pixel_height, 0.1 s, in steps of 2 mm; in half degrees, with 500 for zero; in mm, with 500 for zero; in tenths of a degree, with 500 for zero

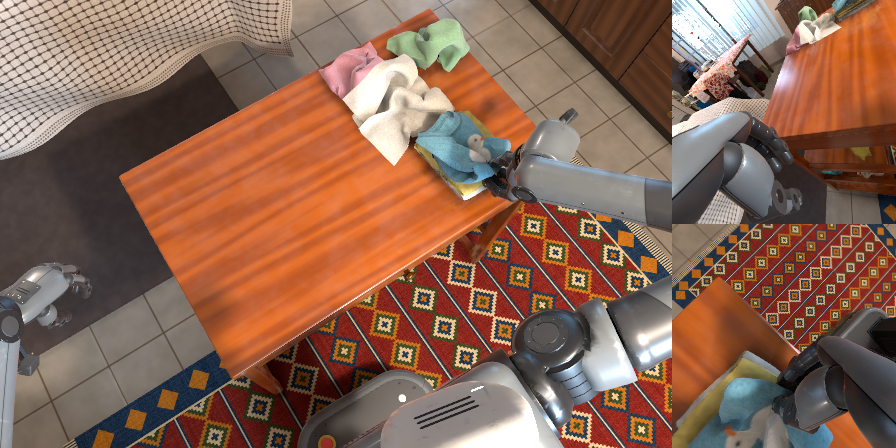R 308 996 506, -45 67 59, 41 75 -52, 0, tips 18 43 121, 25 59 125, 6 58 124, -13 50 120. L -457 917 211, -1 100 1, -37 1 -93, 29, tips 16 -24 123, 26 -69 124, 6 -70 125, -15 -70 121. Base. Camera 1834, -1 93 36, 100 1 0

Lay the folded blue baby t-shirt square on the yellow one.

R493166419500500500508t499489502i500504500m500505501r499507501 L071302458500500500501t500500500i500501500m500500500r500501500
